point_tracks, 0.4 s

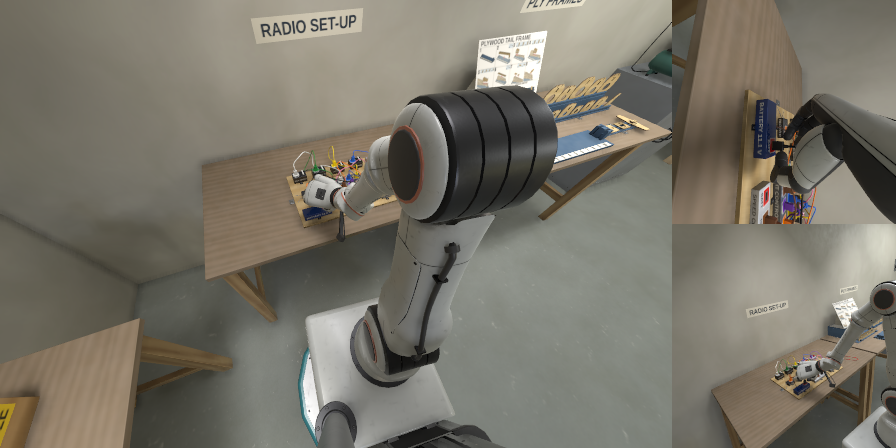R -41 -89 876, 16 -5 99, -95 -29 14, 13, tips 24 42 155, 24 91 157, 8 62 105, -14 57 94, -30 55 85. Base. Camera 715, 0 -58 -81
0: (317.4, 198.2, 0.758)
1: (328.6, 201.3, 0.874)
2: (320.6, 199.0, 0.878)
3: (0.024, 0.042, 0.155)
4: (0.024, 0.091, 0.157)
5: (0.008, 0.062, 0.105)
6: (-0.014, 0.057, 0.094)
7: (-0.030, 0.055, 0.085)
base: (0.000, 0.000, 0.000)

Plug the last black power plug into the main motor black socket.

0: (313.4, 196.2, 0.761)
1: (328.6, 202.0, 0.871)
2: (321.4, 198.4, 0.880)
3: (0.025, 0.042, 0.155)
5: (0.008, 0.062, 0.106)
7: (-0.030, 0.055, 0.084)
